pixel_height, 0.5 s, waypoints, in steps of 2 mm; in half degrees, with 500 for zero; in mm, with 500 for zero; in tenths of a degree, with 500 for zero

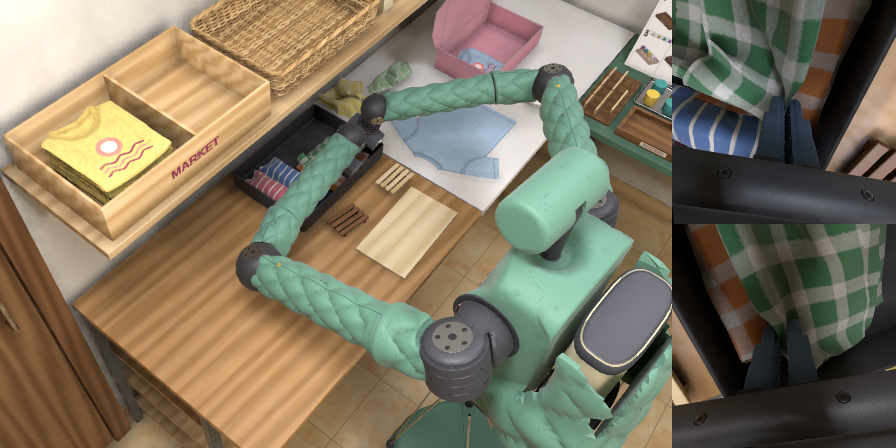R 123 1619 1533, -20 97 15, -77 -26 59, 9. L 48 1619 1416, -21 96 16, 76 26 -59, 3. Base. Camera 2474, 3 80 61, 100 -4 0

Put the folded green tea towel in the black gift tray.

R357149427500500500497 L333176427500500500497 B500500500
